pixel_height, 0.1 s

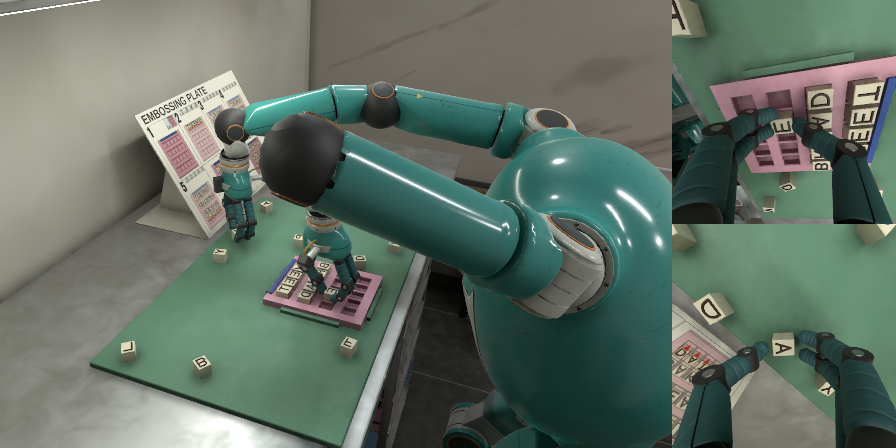R -182 596 970, 0 100 0, 54 0 -84, 33, tips 0 -26 145, 12 24 147, -12 24 147. L 22 590 763, 10 99 6, -85 6 52, 16, tips 0 17 145, 12 -15 145, -12 -18 147. Base. Camera 635, 3 51 86, 100 -6 0

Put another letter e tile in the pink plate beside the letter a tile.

R237228039500500500498t500502500i500497500m500497500 L329289045500500500485t500495498i500499501m500508497 B500500500
